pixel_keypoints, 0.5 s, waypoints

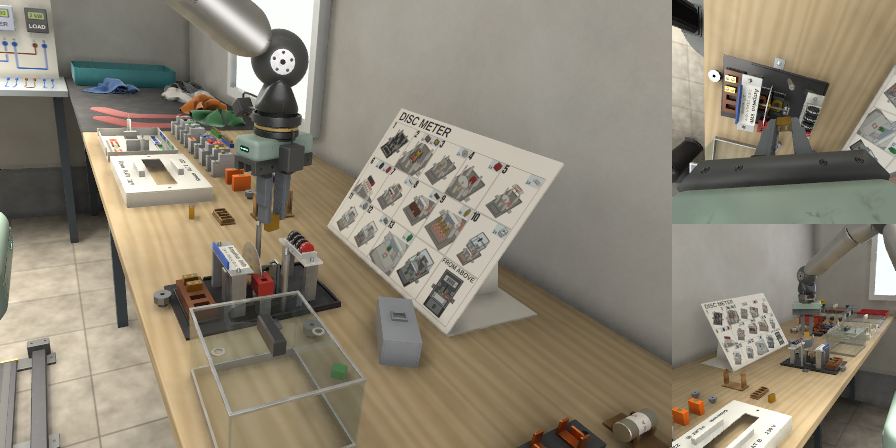R -98 -17 735, -10 92 38, 66 -23 72, 20. Base. Camera 414, 10 -92 -38

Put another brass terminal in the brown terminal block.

R370395417359521430380517415 B500500500
